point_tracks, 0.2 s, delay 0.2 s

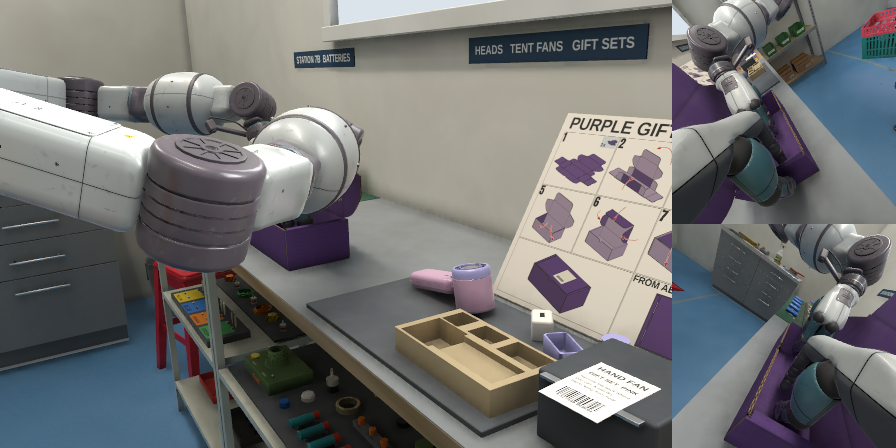R -74 36 1194, 2 94 35, -46 -30 84, 9, tips 20 37 153, 23 79 155, 8 55 93. L -141 -15 1306, 3 95 32, -45 -27 85, 8, tips 22 -38 153, 24 -77 154, 9 -55 84. Base. Camera 368, -6 -96 -26
0: (294.6, 182.2, 1.152)
1: (300.0, 244.2, 1.182)
2: (294.0, 239.4, 1.206)
3: (0.020, 0.037, 0.153)
4: (0.023, 0.079, 0.155)
5: (0.008, 0.055, 0.093)
10: (265.0, 160.4, 1.268)
11: (266.1, 214.3, 1.318)
12: (270.9, 217.7, 1.295)
13: (0.022, -0.038, 0.153)
14: (0.024, -0.077, 0.154)
15: (0.009, -0.055, 0.084)
base: (0.000, 0.000, 0.000)

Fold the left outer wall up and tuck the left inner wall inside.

0: (294.8, 186.5, 1.154)
1: (300.0, 248.5, 1.183)
2: (293.4, 243.0, 1.209)
3: (0.023, 0.035, 0.154)
10: (262.6, 159.6, 1.282)
11: (266.0, 214.5, 1.322)
12: (269.4, 216.4, 1.305)
13: (0.024, -0.058, 0.147)
14: (0.027, -0.057, 0.148)
15: (0.009, -0.055, 0.083)
